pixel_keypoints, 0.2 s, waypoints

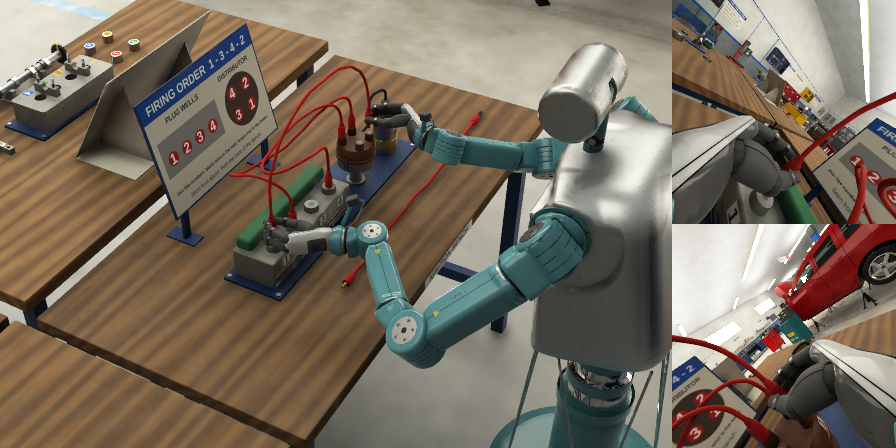R 85 -258 2459, -98 -3 19, 17 -62 76, 12, tips 15 33 124, 24 60 125, 6 60 125. L -134 1 2208, -71 -37 61, 70 -46 55, 11, tips 15 -34 124, 24 -60 125, 8 -60 125. Base. Camera 2339, -1 -78 -63

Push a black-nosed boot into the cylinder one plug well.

R584338500533342502535336498t503526489i498487495m499488495 L476531500441497499434502501t503473489i497513495m498514493 B500501500
